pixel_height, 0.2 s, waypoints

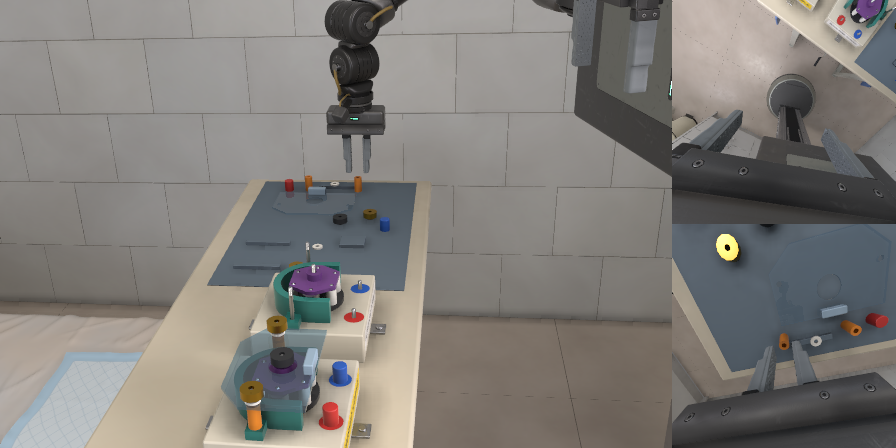R 18 569 1507, 0 100 0, -99 0 14, 24. L 283 220 854, 0 100 0, -18 0 98, 110. Base. Camera 623, -2 42 91, 100 4 0

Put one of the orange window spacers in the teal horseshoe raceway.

R357170043500500500500 L606066403 B500500500
